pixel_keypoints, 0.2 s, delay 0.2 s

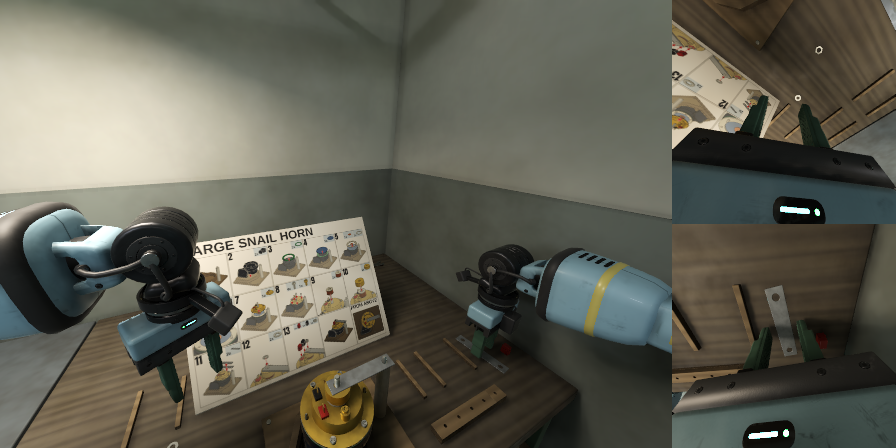R 329 274 536, 0 94 35, 84 -19 50, 36. L -199 216 341, -1 94 34, -60 27 -75, 44. Base. Camera 462, 0 -94 -34

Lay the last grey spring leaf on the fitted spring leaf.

R656622506637694506650678506 L343621501 B500500500
